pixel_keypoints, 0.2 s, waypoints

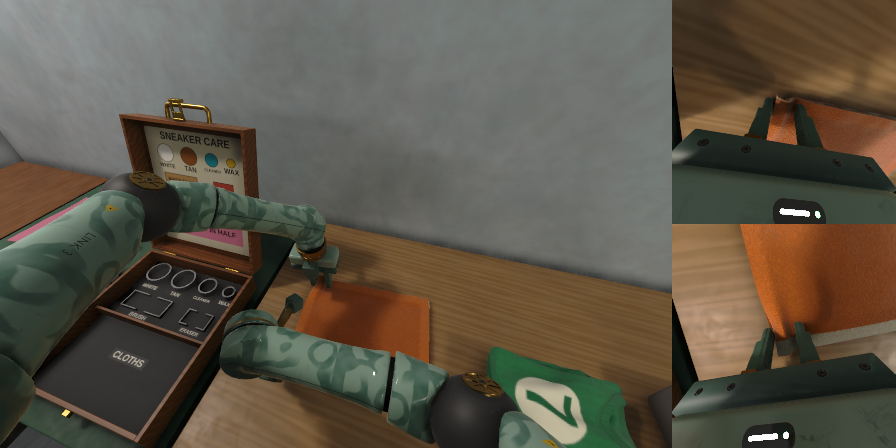R -87 276 562, 16 51 85, 97 9 -24, 30. L -39 151 713, 11 73 68, 97 8 -25, 31. Base. Head 17 40. Camera 591, 0 -76 -64

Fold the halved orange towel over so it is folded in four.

R440689503451695500470701505 L478541504493587504479584500 B501500500 E500502
